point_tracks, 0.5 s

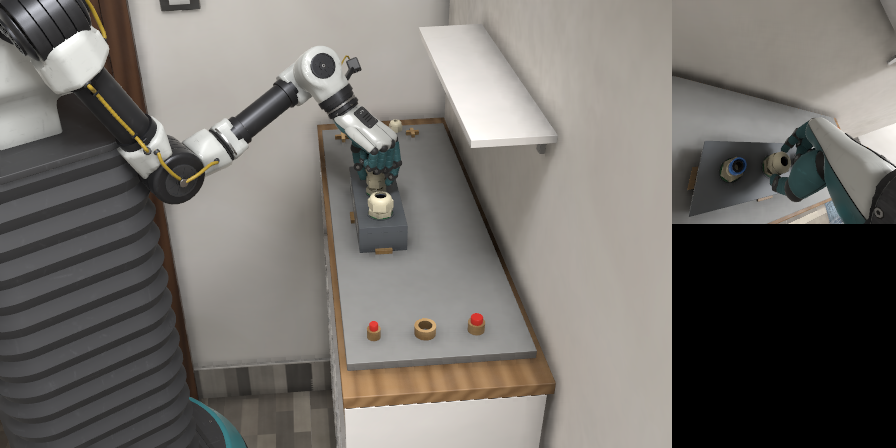R 74 -87 1419, 3 84 54, 88 23 -41, 21, tips 14 21 124, 15 72 125, 7 43 67, -9 40 59, -21 40 54. Base. Camera 796, -3 -84 -54
0: (375.0, 115.0, 1.353)
1: (365.2, 172.8, 1.427)
2: (385.7, 177.5, 1.410)
3: (0.014, 0.021, 0.124)
4: (0.015, 0.072, 0.125)
5: (0.007, 0.043, 0.067)
6: (-0.009, 0.040, 0.059)
7: (-0.021, 0.040, 0.054)
base: (0.000, 0.000, 0.000)

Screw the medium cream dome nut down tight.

0: (374.9, 114.7, 1.353)
1: (366.3, 178.8, 1.407)
2: (385.1, 171.1, 1.428)
3: (0.015, 0.020, 0.124)
4: (0.015, 0.074, 0.125)
5: (0.006, 0.043, 0.074)
6: (-0.009, 0.040, 0.064)
7: (-0.020, 0.039, 0.057)
